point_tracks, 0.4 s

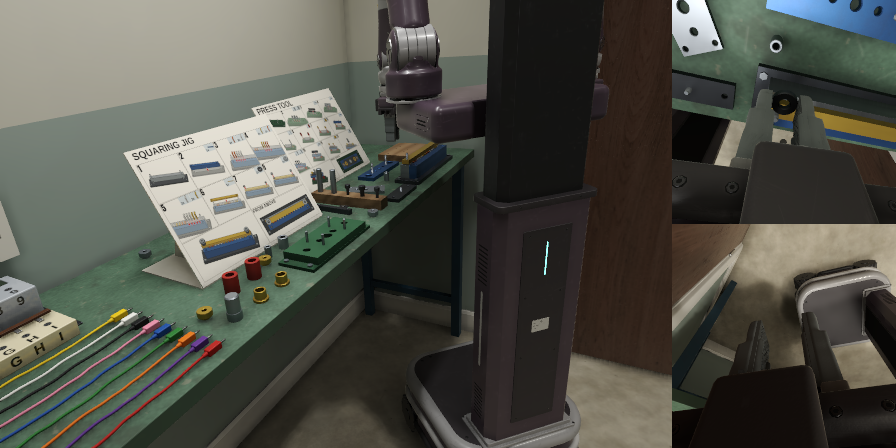R 754 -320 1460, 8 92 37, 24 35 -91, 31. L 173 -267 1448, 8 93 37, 46 -36 81, 21. Base. Camera 1263, -8 -92 -37
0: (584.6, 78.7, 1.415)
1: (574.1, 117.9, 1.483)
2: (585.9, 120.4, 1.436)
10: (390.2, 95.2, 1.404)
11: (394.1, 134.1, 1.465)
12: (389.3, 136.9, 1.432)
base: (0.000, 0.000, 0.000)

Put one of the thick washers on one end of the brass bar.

0: (584.8, 78.8, 1.415)
1: (574.4, 118.0, 1.483)
2: (586.1, 120.5, 1.436)
10: (404.2, 100.6, 1.387)
11: (407.0, 140.1, 1.443)
12: (403.5, 142.3, 1.419)
